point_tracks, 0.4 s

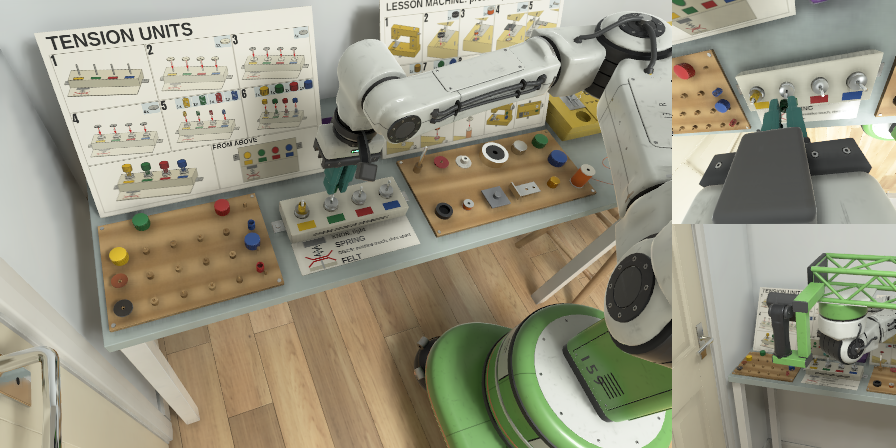R -1 -70 784, -21 56 80, 91 -17 37, 12. Base. Camera 704, 12 -54 -83
0: (351.5, 132.0, 0.688)
1: (326.1, 183.6, 0.778)
2: (343.1, 181.0, 0.790)
base: (0.000, 0.000, 0.000)

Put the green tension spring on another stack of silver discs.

0: (350.6, 135.4, 0.692)
1: (326.3, 186.2, 0.783)
2: (341.7, 183.8, 0.793)
